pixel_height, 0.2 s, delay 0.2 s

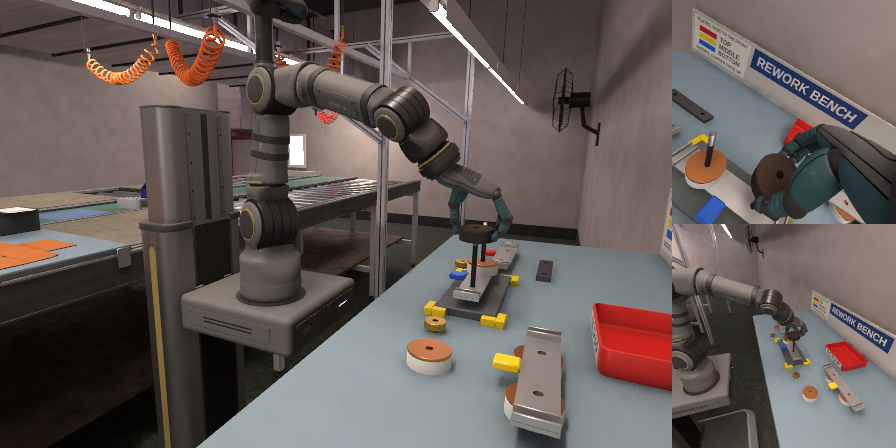R 223 132 642, 15 95 27, 88 0 -47, 43, tips 13 10 105, 18 65 105, 3 66 105. Base. Camera 258, 0 19 98, 100 0 0

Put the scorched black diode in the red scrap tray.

R510219149499500497485t501520497i499487498m500492498
